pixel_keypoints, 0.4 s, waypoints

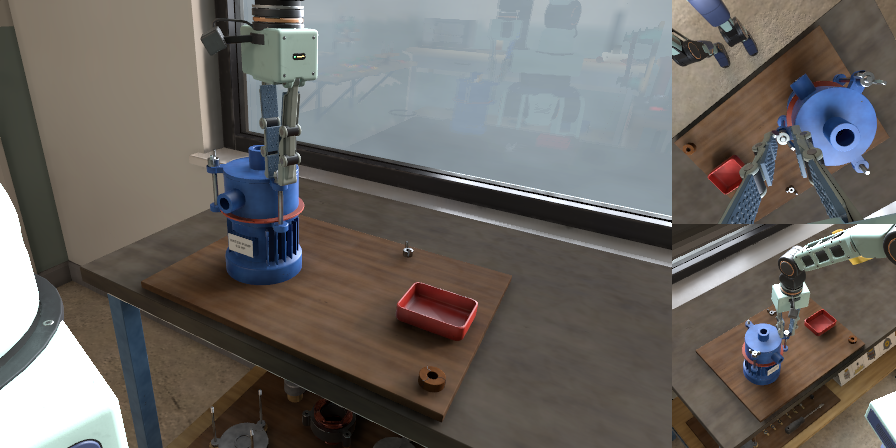R -79 -82 666, -4 90 43, -61 -36 71, 23. Base. Camera 423, 4 -90 -42

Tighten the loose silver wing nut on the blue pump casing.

R441282498439417503446408494 B500500500
